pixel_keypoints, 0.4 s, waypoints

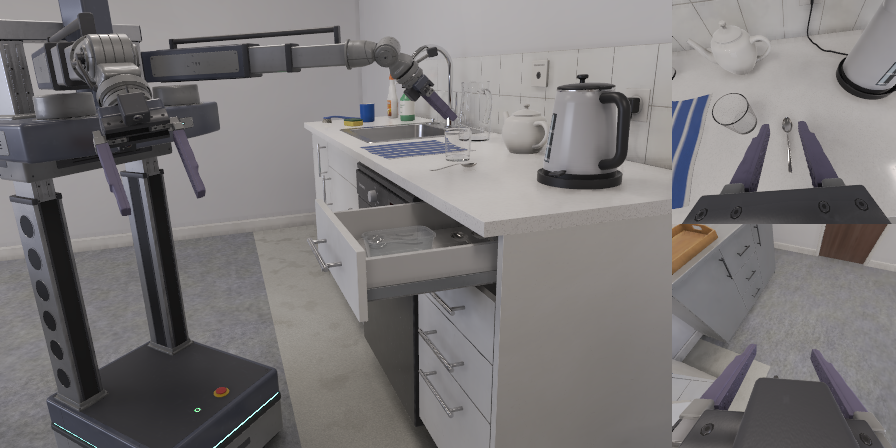R -216 -36 637, 43 83 -35, -86 26 -43, 80. L 304 -294 1384, 72 61 33, 19 27 -94, 41. Camera 428, -6 -96 -29

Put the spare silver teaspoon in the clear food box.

R312461548376555547300590550 L581352522614397522606391521
